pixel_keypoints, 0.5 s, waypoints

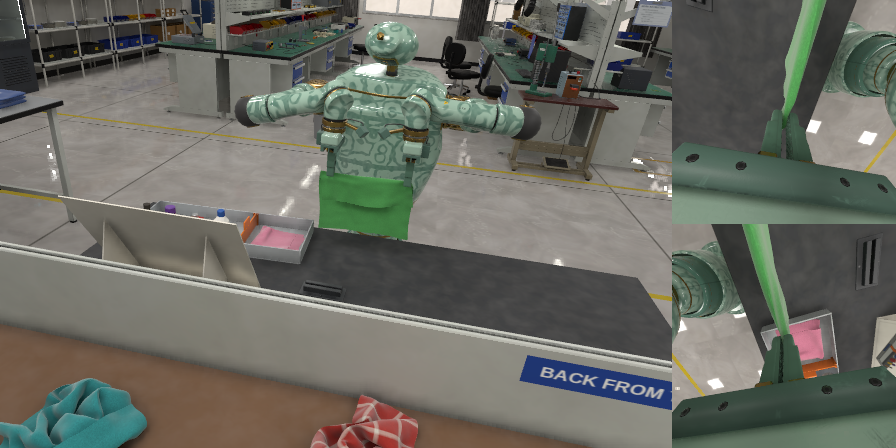R -15 -150 1363, -8 89 45, -20 43 -88, 2. L 200 -119 1329, -8 89 45, 19 -43 88, 7. Base. Camera 1531, 7 -89 -45

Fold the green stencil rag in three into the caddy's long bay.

R497359501494419498493422503 L577373500570433497570437503 B490369508
